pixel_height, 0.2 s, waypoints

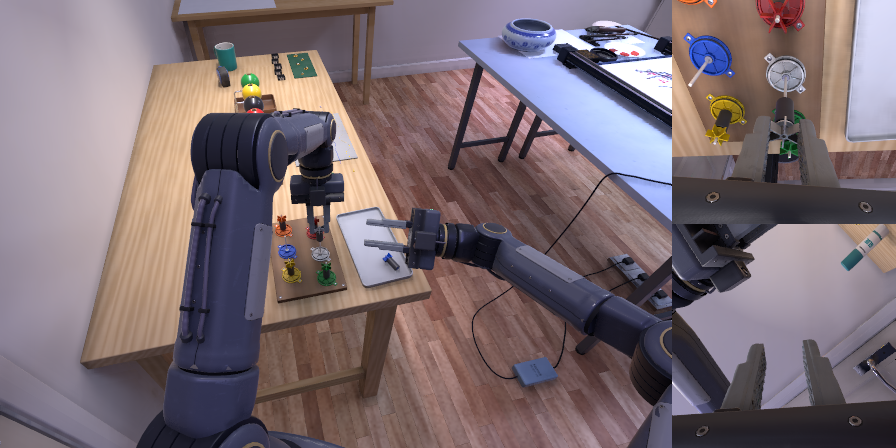R 68 527 473, -99 -4 11, -10 75 -65, 29. L -38 613 569, 2 96 -26, 100 0 7, 21. Camera 723, 0 73 69, 100 0 0

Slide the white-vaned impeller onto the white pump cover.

R371232196500500500500 L318226108500500500479
